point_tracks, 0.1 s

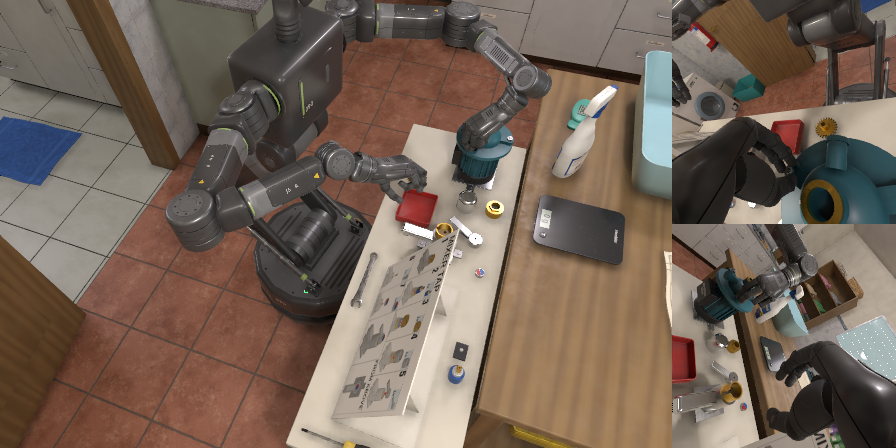R 168 -74 1153, 47 64 61, 82 -58 -2, 35, tips 15 22 124, 23 72 126, 6 72 125, -10 40 66, -21 39 59. L 378 -219 1352, 4 57 82, 96 -25 13, 6, tips 15 -35 124, 24 -56 125, 6 -56 125, -10 -40 64, -21 -39 58. Base. Camera 1976, -4 -57 -82
0: (386.2, 154.0, 1.080)
1: (397.4, 198.2, 1.153)
2: (416.8, 184.4, 1.152)
3: (0.015, 0.022, 0.124)
4: (0.023, 0.072, 0.126)
5: (0.006, 0.072, 0.125)
6: (-0.010, 0.040, 0.066)
7: (-0.021, 0.039, 0.059)
10: (482.2, 109.9, 1.253)
11: (477.6, 142.0, 1.353)
12: (468.7, 144.2, 1.350)
13: (0.015, -0.035, 0.124)
14: (0.024, -0.056, 0.125)
15: (0.006, -0.056, 0.125)
16: (-0.010, -0.040, 0.064)
17: (-0.021, -0.039, 0.058)
base: (0.000, 0.000, 0.000)

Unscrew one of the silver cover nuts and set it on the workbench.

0: (386.4, 154.1, 1.080)
1: (397.4, 198.3, 1.153)
2: (417.0, 184.4, 1.152)
3: (0.015, 0.021, 0.125)
6: (-0.011, 0.040, 0.066)
7: (-0.021, 0.038, 0.060)
10: (482.0, 110.5, 1.254)
11: (475.8, 141.7, 1.356)
12: (470.8, 145.2, 1.349)
13: (0.015, -0.041, 0.122)
14: (0.023, -0.053, 0.124)
15: (0.006, -0.054, 0.124)
16: (-0.010, -0.040, 0.061)
17: (-0.020, -0.039, 0.057)
